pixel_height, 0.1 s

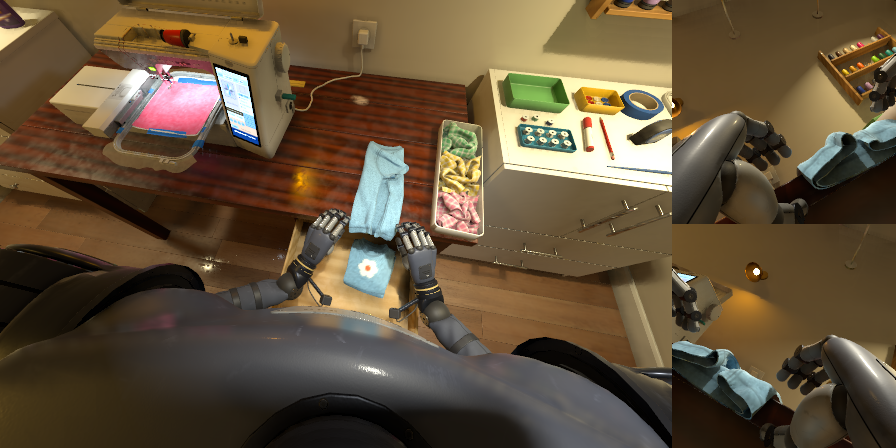R 178 597 242, -27 31 91, -9 -95 30, 46, tips 15 16 125, 21 77 125, 4 77 125, -13 77 122, -27 79 109. L 21 594 271, 58 31 75, -19 95 -25, 46, tips 15 -16 124, 22 -77 125, 4 -77 125, -13 -78 122, -28 -80 109. Base. Camera 802, 0 91 42, 100 0 0

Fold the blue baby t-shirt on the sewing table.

R394232207500500500501t500500500i500500500m500500500r500500500l500500500 L347224209500500500501t500500500i500500500m500500500r500500500l500500500 B500500500
